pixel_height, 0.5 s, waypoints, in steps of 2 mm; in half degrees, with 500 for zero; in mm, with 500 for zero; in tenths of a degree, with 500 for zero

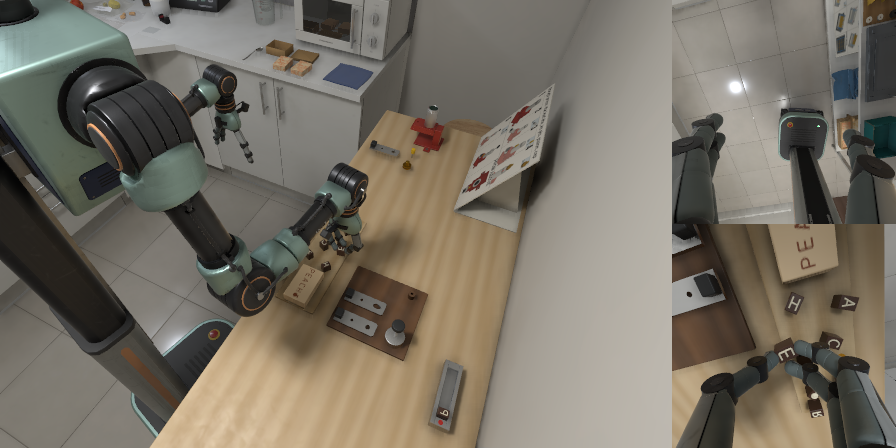R 43 825 627, 0 100 0, -78 0 62, 10, tips 0 -14 145, 12 18 147, -12 8 144. L -304 800 997, 0 100 0, 76 0 -65, 126, tips 0 75 145, 12 -74 147, -12 -74 147. Base. Camera 1789, 2 76 65, 100 -3 0

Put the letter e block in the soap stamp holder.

R404294486501505504490t500508497i500489496m500500500 L234148494500500500500 B500500500
